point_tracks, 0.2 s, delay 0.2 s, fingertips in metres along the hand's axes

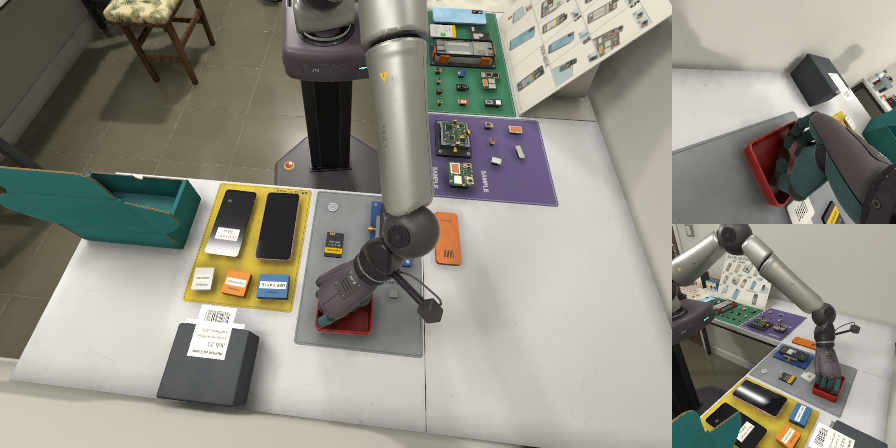R 14 165 594, 1 46 89, -88 43 -21, 8, tips 18 30 107, 18 62 108, 6 45 66, -10 42 59, -21 41 53. Base. Camera 609, -1 -46 -89
0: (342.8, 294.5, 0.487)
1: (348.9, 307.5, 0.597)
2: (335.6, 314.9, 0.591)
3 thumb: (0.018, 0.030, 0.107)
4 index: (0.018, 0.062, 0.108)
5 middle: (0.006, 0.045, 0.066)
6 ring: (-0.010, 0.042, 0.059)
7 little: (-0.021, 0.041, 0.053)
base: (0.000, 0.000, 0.000)

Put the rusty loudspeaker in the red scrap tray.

0: (342.6, 295.0, 0.488)
1: (348.4, 308.1, 0.598)
2: (335.9, 315.0, 0.592)
4 index: (0.018, 0.061, 0.108)
5 middle: (0.007, 0.045, 0.066)
